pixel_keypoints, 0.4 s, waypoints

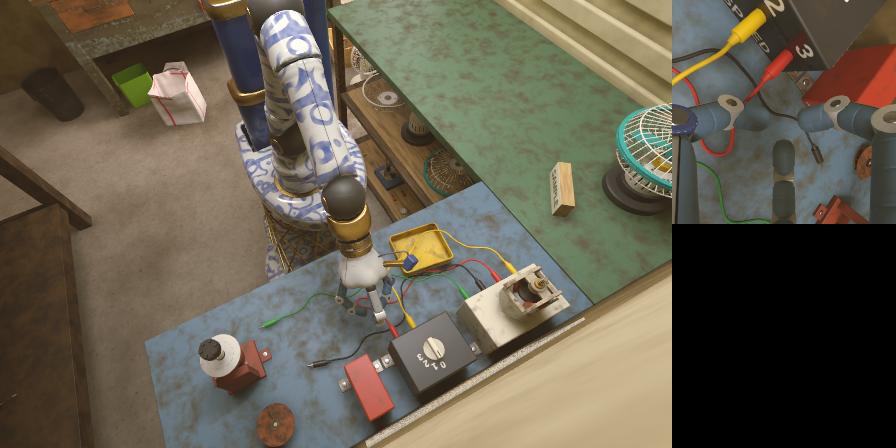R 74 177 697, 25 88 40, -70 45 -55, 24, tips 0 -20 133, 17 10 133, -17 10 132. Base. Camera 775, -7 -50 -86

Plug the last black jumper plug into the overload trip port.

R505573431525632472482655463t500477514i521512514m480512514 B500500500
